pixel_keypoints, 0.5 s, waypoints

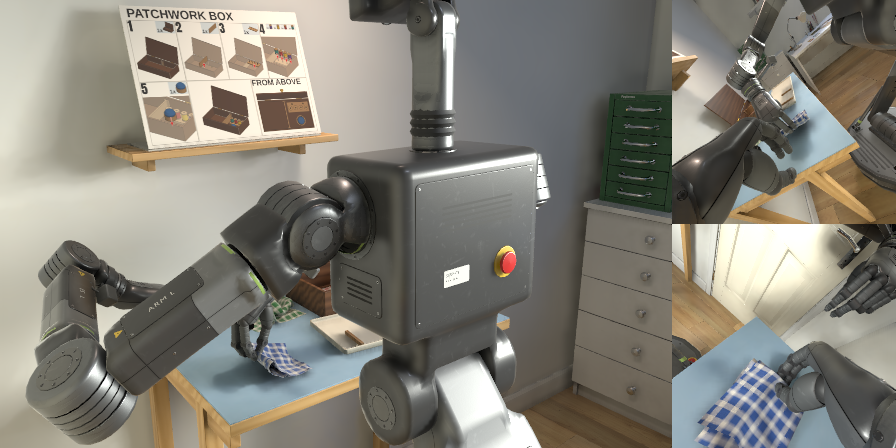R -159 254 1195, 5 96 29, -73 24 -64, 0, tips 16 43 122, 23 58 125, 7 57 125, -10 43 56, -22 42 51. L -296 209 1070, 20 90 39, -77 39 -51, 20, tips 15 -29 124, 24 -64 125, 6 -65 125, -10 -40 66, -22 -39 59. Base. Camera 604, -2 -97 -26

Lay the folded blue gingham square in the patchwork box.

R419578501429658500421664501t501509496i499493497m499493497r500500500l501499500 L313586499t500500500i501500501m500500500r500500500l500500499 B500500500
